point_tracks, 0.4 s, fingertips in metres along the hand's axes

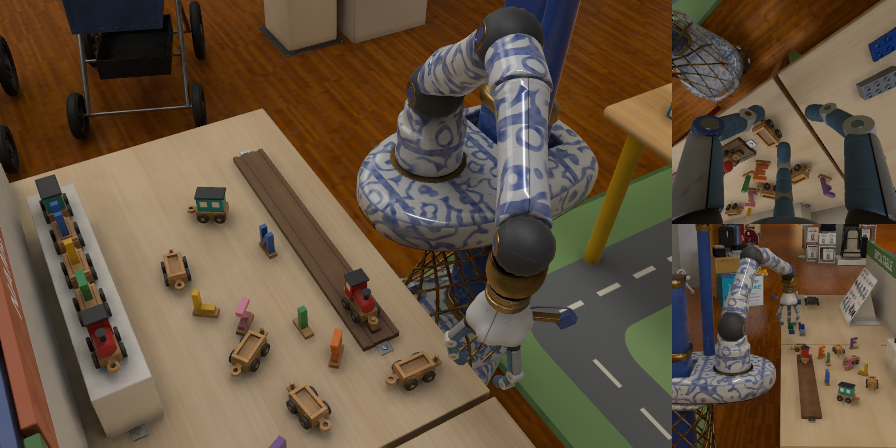R 224 202 1022, -3 70 72, -58 57 -58, 53, tips 0 -33 147, 31 18 146, -30 17 146. Base. Camera 1796, 0 -72 -70
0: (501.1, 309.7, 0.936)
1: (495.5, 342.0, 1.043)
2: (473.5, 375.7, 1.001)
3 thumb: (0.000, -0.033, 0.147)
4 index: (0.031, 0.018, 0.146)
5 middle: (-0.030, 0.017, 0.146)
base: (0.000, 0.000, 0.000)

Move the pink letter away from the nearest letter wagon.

0: (421.7, 285.8, 0.968)
1: (417.8, 321.6, 1.072)
2: (406.6, 350.3, 1.034)
3 thumb: (0.000, -0.025, 0.147)
4 index: (0.024, 0.014, 0.146)
5 middle: (-0.025, 0.015, 0.146)
